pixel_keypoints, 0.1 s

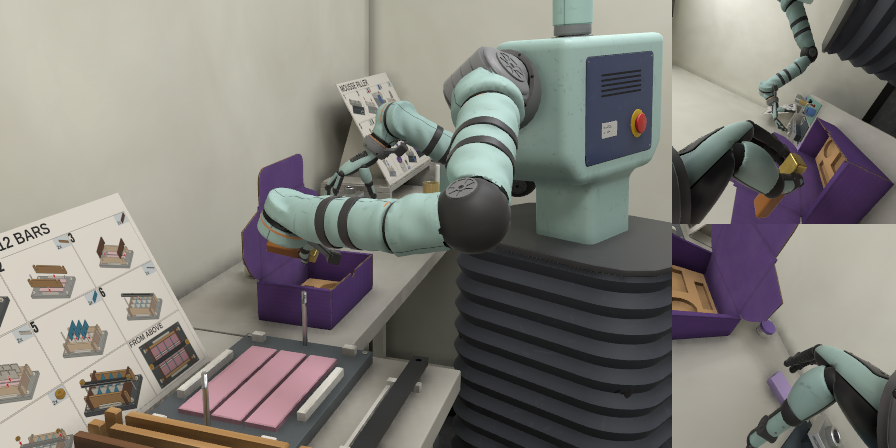R 36 -47 1695, 1 96 27, -100 3 -6, 81, tips 13 -10 103, 18 89 104, 3 90 105. L -45 44 1302, -12 66 75, -33 68 -65, 16, tips 13 -22 105, 17 -51 105, 4 -51 105. Base. Camera 1335, -1 -96 -26

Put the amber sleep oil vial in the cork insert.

R515385500t500500500i500500500 L494462533489530542494516533t502478493i500511496m500508496 B500500500
